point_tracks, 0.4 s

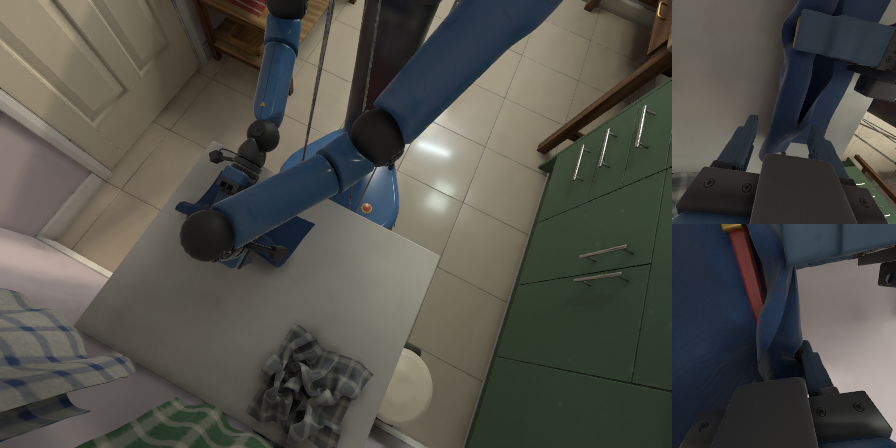R -272 -8 707, -46 89 -5, -3 -8 -100, 43. L -181 41 668, 2 11 99, 45 -89 9, 66. Base. Camera 1521, 8 -30 -95
0: (241.6, 173.9, 0.713)
1: (222.4, 220.8, 0.738)
2: (211.1, 218.4, 0.675)
10: (232.6, 238.8, 0.549)
11: (261.3, 224.4, 0.672)
12: (242.7, 259.5, 0.665)
base: (0.000, 0.000, 0.000)

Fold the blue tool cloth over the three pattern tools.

0: (241.7, 173.8, 0.713)
1: (222.0, 220.6, 0.734)
2: (211.6, 218.3, 0.678)
10: (236.5, 241.3, 0.577)
11: (263.4, 226.0, 0.700)
12: (245.7, 259.7, 0.694)
